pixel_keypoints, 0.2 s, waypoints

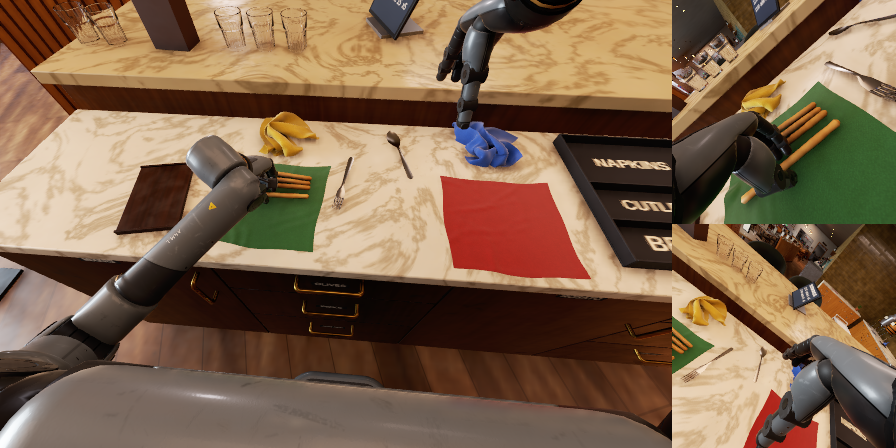R 173 -187 384, 0 56 83, 8 -82 56, 96, tips 17 -13 122, 29 106 123, 6 107 125, -18 107 121. L -170 -79 667, 0 56 83, -14 82 -55, 23, tips 16 -27 124, 25 -66 124, 6 -69 125, -14 -67 121. Base. Head 5 56. Camera 529, 0 -56 -83

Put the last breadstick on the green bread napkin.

R661145500 L419395499429460502434443496t500500500i500500500m500503500r500500500 B500500500
